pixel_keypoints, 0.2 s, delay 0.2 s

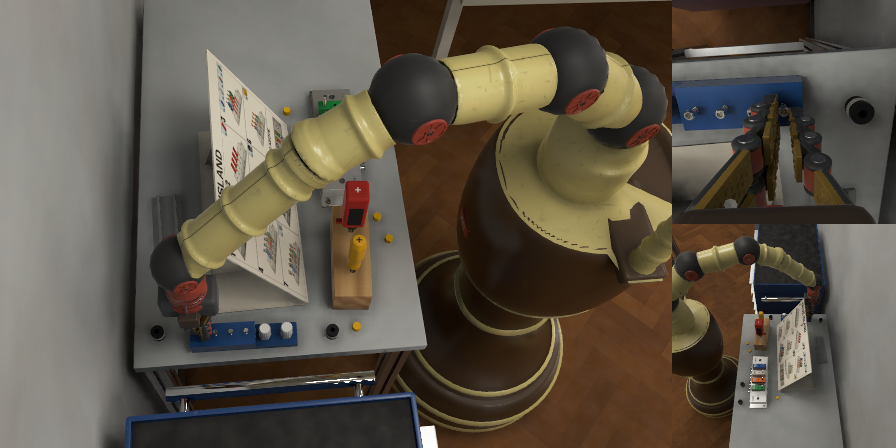R -247 185 1262, -7 46 89, -99 4 -10, 8. Base. Camera 1280, 7 -46 -89

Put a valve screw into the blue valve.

R352603469367640471354641472
